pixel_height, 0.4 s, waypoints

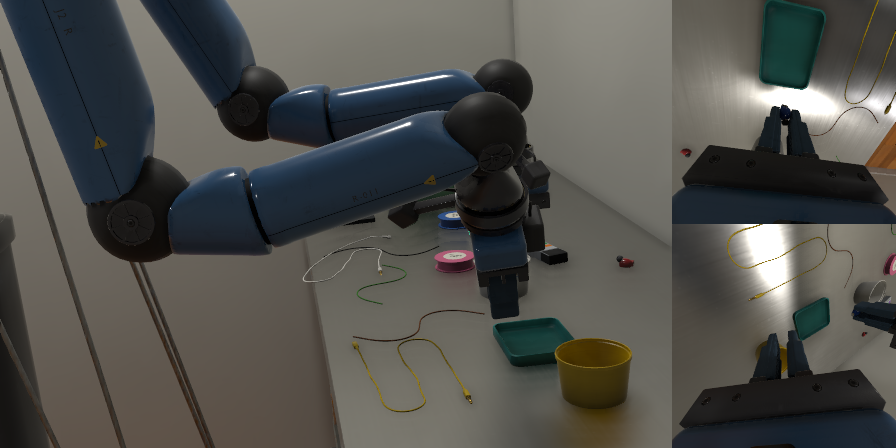R 143 354 946, 11 88 46, 3 -46 89, 14. L 190 387 1163, 0 100 -2, -100 0 -5, 14. Base. Camera 473, -3 26 97, 100 10 0

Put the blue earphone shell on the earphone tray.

R502297119500500500500 L511262085500500500486 B501449489
